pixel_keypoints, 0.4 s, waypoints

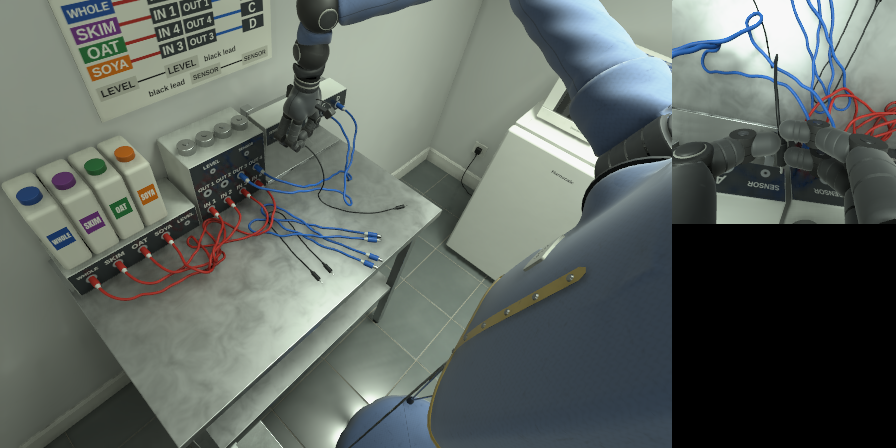R -103 -219 1040, -19 58 79, -57 59 -57, 0, tips 0 -15 159, 15 4 160, -15 11 161. Base. Camera 898, 10 -63 -77

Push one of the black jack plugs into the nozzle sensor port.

R454320542454373535451375541t500507496i500497498m500495497 B500500500
